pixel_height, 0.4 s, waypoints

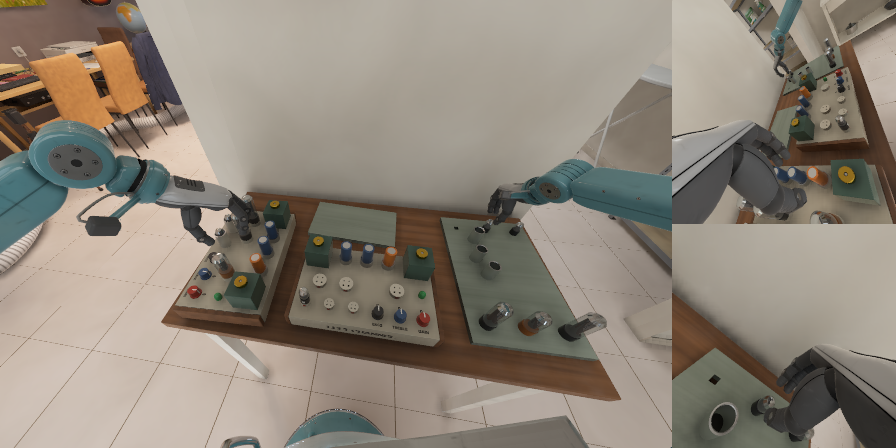R 467 468 479, 0 100 0, 23 0 97, 33, tips 15 23 124, 21 71 126, 4 71 125. L -216 337 294, -1 100 0, -85 0 -53, 45, tips 15 -17 124, 21 -77 125, 4 -77 125. Base. Head -6 47. Camera 552, 0 73 69, 100 0 0

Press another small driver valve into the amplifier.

R488222050501500500490t500506500i500492500m500494500 L224233215500500500501t500500500
